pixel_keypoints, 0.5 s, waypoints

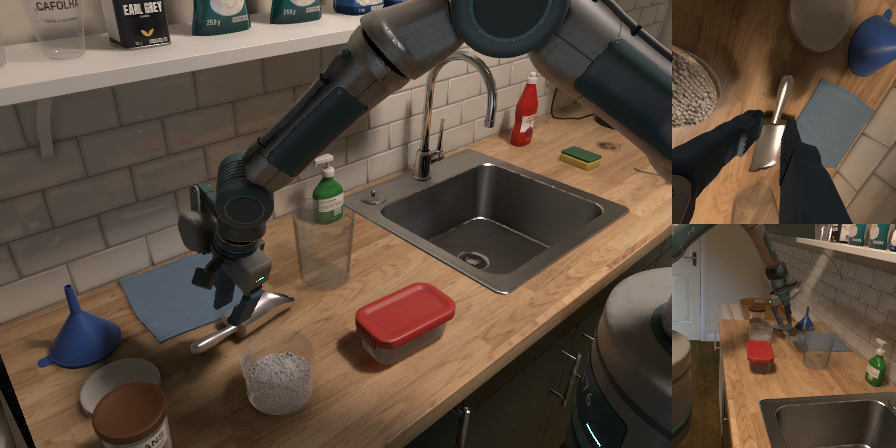R -179 127 852, -25 69 68, -68 -62 39, 26. Camera 643, 0 -86 -51

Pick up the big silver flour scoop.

R393592561
